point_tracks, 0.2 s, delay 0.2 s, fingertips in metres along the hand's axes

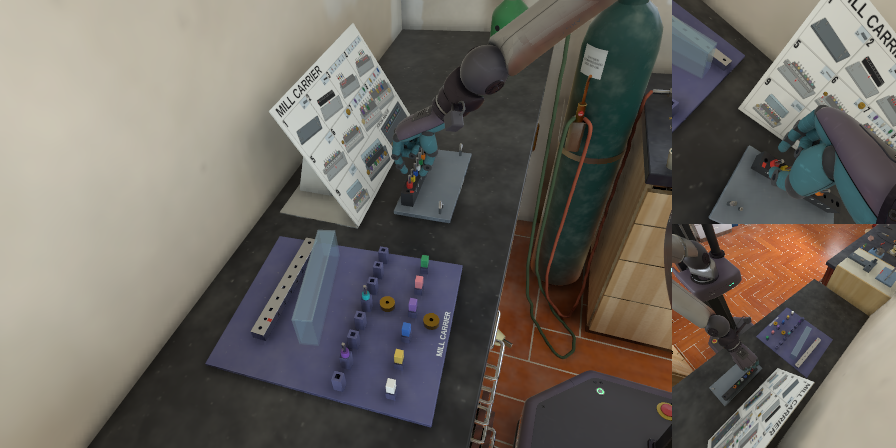R 154 -110 917, 11 72 68, -93 -17 34, 11, tips 15 28 124, 16 65 125, 7 43 74, -10 40 66, -22 39 60. Base. Camera 673, -13 -72 -68
0: (412.6, 114.7, 0.836)
1: (420.2, 169.0, 0.912)
2: (404.8, 166.9, 0.922)
3 thumb: (0.015, 0.028, 0.124)
4 index: (0.016, 0.065, 0.125)
5 middle: (0.007, 0.043, 0.074)
6 ring: (-0.010, 0.040, 0.066)
7 little: (-0.022, 0.039, 0.060)
base: (0.000, 0.000, 0.000)

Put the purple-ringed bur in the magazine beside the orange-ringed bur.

0: (401.4, 154.4, 0.749)
1: (411.5, 210.8, 0.825)
2: (394.4, 208.2, 0.836)
6 ring: (-0.010, 0.041, 0.066)
7 little: (-0.021, 0.039, 0.060)
